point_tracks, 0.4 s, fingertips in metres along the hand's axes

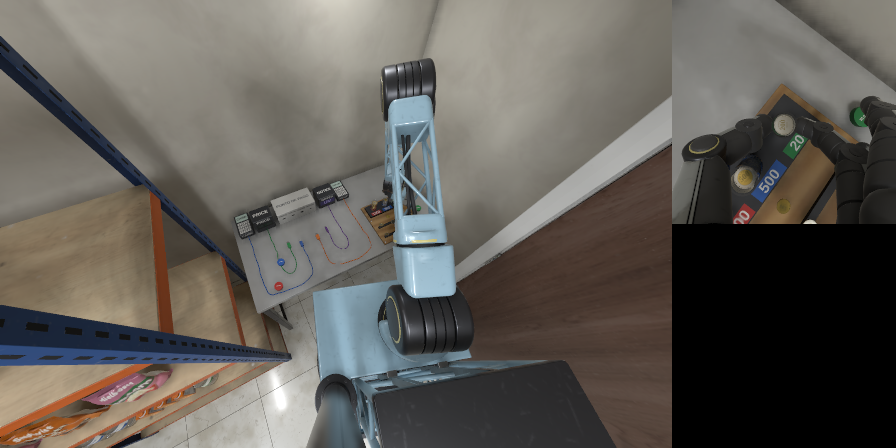R 328 -156 1220, 29 7 96, 87 39 -29, 22, tips 0 -24 175, 30 95 177, 0 21 177, -30 103 173. Base. Camera 1827, 0 -52 -85
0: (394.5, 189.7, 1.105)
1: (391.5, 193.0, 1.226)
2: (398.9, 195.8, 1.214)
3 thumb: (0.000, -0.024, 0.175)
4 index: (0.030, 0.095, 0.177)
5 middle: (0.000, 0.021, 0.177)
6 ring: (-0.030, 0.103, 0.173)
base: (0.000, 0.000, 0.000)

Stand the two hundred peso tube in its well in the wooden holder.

0: (394.2, 190.8, 1.110)
1: (392.5, 194.3, 1.229)
2: (397.3, 196.0, 1.221)
3 thumb: (0.000, -0.008, 0.169)
4 index: (0.030, 0.094, 0.177)
5 middle: (0.000, -0.004, 0.167)
6 ring: (-0.030, 0.108, 0.170)
